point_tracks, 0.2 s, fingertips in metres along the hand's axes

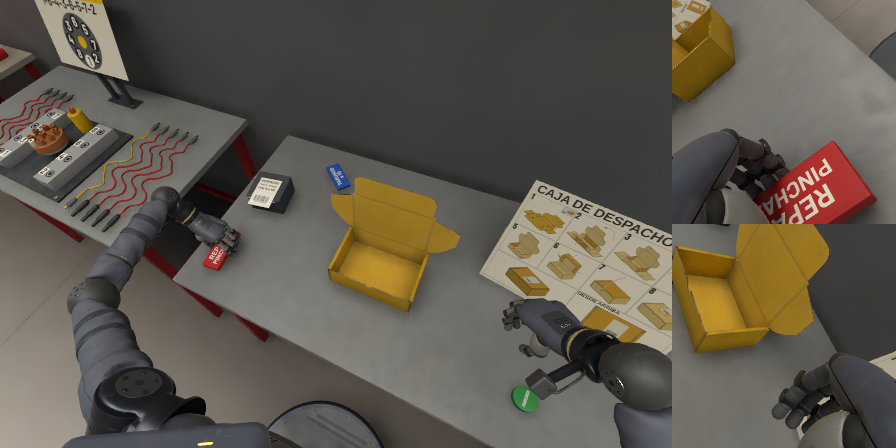R 336 207 611, 9 55 83, -23 -80 56, 27, tips 15 25 124, 21 68 126, 4 67 125, -13 68 121, -28 70 109. L -363 78 1043, 9 55 83, -93 -26 27, 51, tips 16 -14 124, 21 -81 125, 4 -81 125, -13 -81 121, -28 -77 109. Base. Camera 1702, -8 -55 -83
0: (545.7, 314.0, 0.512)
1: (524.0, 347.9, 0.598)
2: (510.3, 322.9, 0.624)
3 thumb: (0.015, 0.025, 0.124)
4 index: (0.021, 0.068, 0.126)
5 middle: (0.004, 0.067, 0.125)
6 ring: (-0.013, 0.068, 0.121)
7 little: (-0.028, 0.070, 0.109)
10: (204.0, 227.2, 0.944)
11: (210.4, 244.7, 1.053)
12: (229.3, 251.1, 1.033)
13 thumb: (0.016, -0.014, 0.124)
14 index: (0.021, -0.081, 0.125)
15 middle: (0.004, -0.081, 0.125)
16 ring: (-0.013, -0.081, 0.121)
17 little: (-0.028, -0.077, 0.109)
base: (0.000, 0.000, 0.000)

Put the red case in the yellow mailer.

0: (546.1, 314.5, 0.511)
1: (524.2, 348.3, 0.598)
2: (510.5, 323.2, 0.624)
3 thumb: (0.015, 0.026, 0.124)
10: (206.2, 221.1, 0.910)
11: (214.2, 241.1, 1.016)
12: (230.5, 245.0, 1.003)
13 thumb: (0.016, -0.028, 0.122)
14 index: (0.021, -0.072, 0.124)
15 middle: (0.004, -0.077, 0.124)
16 ring: (-0.012, -0.079, 0.121)
17 little: (-0.027, -0.077, 0.109)
